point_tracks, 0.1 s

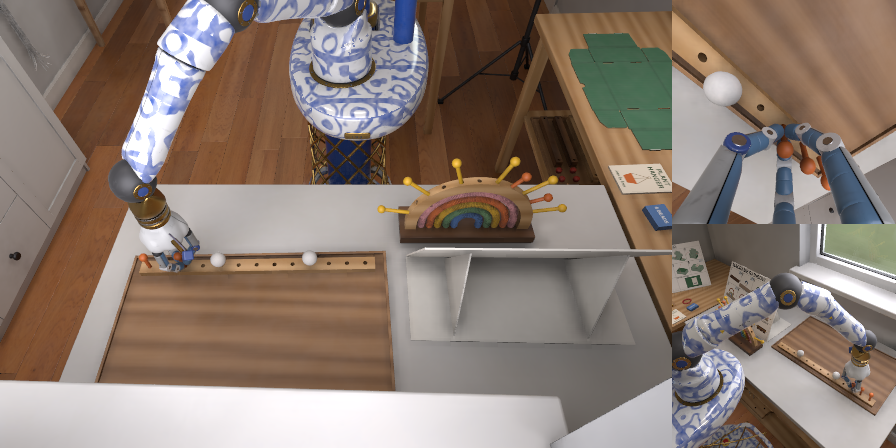R -329 77 942, 4 60 80, -97 23 -12, 5, tips 0 -9 148, 8 5 147, -11 7 147. Base. Camera 836, -4 -59 -81
0: (160.1, 225.8, 0.846)
1: (186.1, 257.8, 0.944)
2: (174.2, 260.6, 0.941)
3: (0.000, -0.009, 0.148)
4: (0.008, 0.005, 0.147)
5: (-0.011, 0.007, 0.147)
base: (0.000, 0.000, 0.000)

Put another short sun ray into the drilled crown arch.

0: (159.7, 224.7, 0.843)
1: (184.6, 257.1, 0.941)
2: (175.1, 259.4, 0.938)
3: (0.000, -0.004, 0.145)
4: (0.001, 0.001, 0.143)
5: (-0.005, 0.003, 0.144)
